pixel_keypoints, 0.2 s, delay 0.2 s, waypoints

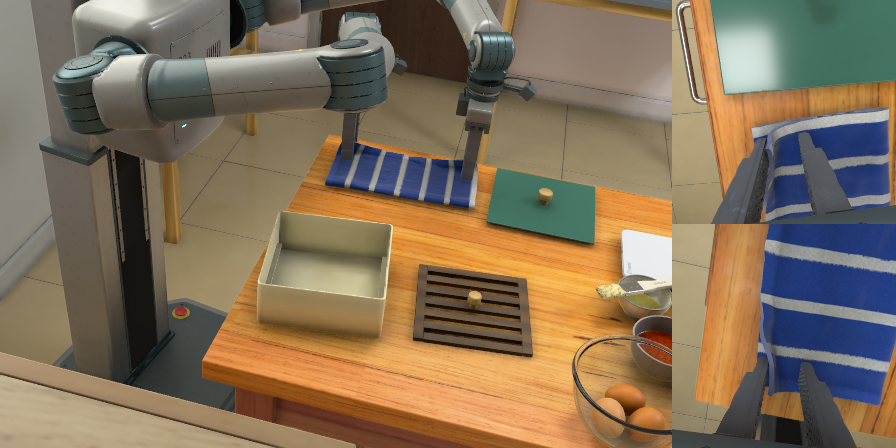R 27 -157 1720, -7 81 59, -19 57 -80, 32. L 271 -115 1690, -7 81 59, -20 56 -80, 32. Base. Camera 917, 7 -80 -59

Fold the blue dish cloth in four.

R519291496516359496511378496 L643313495632401495634383495 B500500500
